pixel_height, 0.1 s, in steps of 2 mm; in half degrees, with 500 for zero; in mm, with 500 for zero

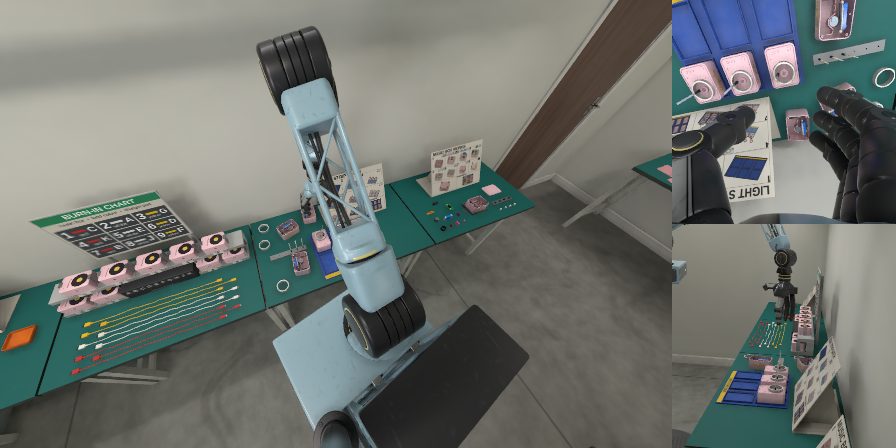R -88 821 726, -1 100 0, -99 -1 -12, 68, tips 0 -47 176, 30 45 178, 0 45 178, -30 45 178. Camera 1936, 0 80 60, 100 0 0

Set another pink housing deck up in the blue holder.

R316206557501502500501t500499500i500500500m500500500r500500500
